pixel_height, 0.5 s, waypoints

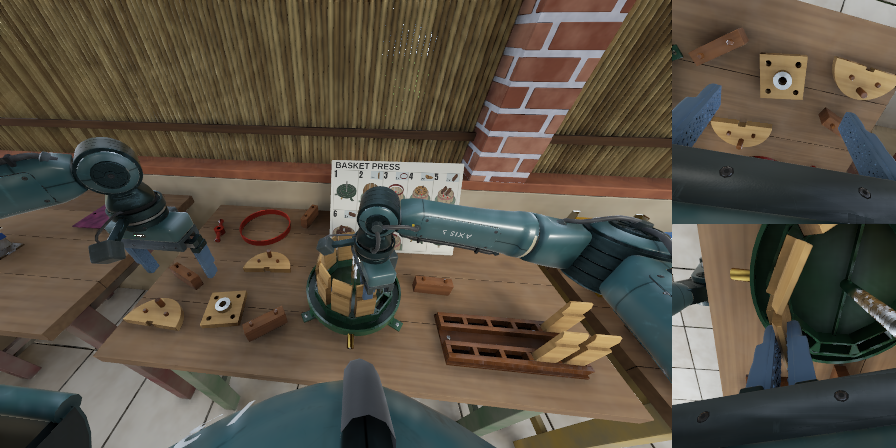R 65 414 273, -1 100 -1, -21 1 98, 8. L -296 339 274, 0 100 0, -100 0 9, 110. Base. Camera 574, 0 64 77, 100 0 0

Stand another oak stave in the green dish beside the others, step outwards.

R366288166500500499514 L180267236
